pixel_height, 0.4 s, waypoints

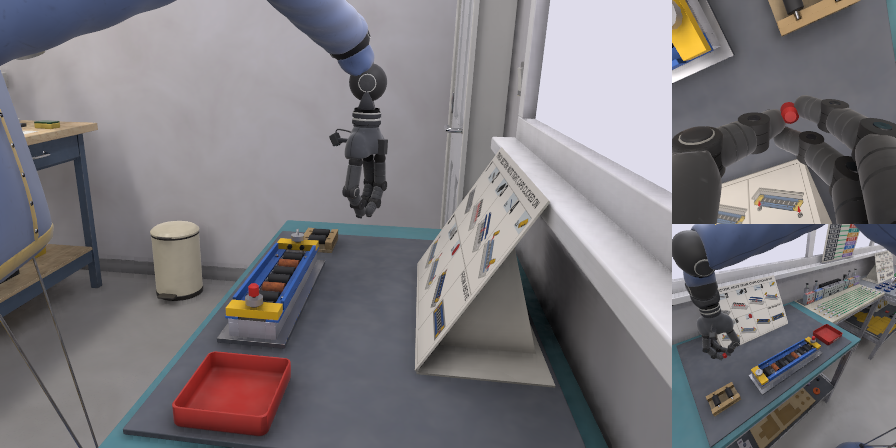R 63 312 1111, -1 100 0, 57 1 82, 0, tips 0 -10 175, 15 18 178, -15 1 174. Base. Camera 442, 0 30 95, 100 -1 0

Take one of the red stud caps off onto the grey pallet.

R395222085500514499500t500515492i500482493m500495497 B500500500
